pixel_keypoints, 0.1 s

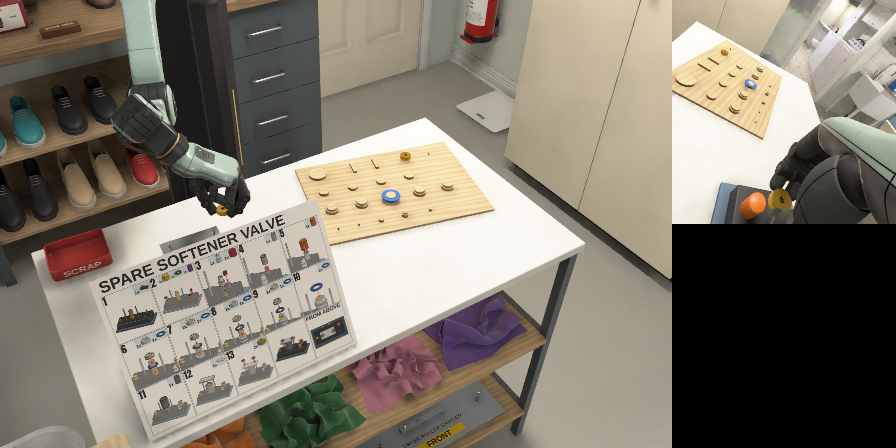R -234 -35 1366, 1 76 65, 100 -6 6, 18, tips 19 37 148, 31 74 150, 8 75 150, -14 52 67. Base. Camera 1042, -1 -75 -66

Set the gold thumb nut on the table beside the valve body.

R368411531370481530382480529t502517495i498491497m500491496r500500500 B500500500
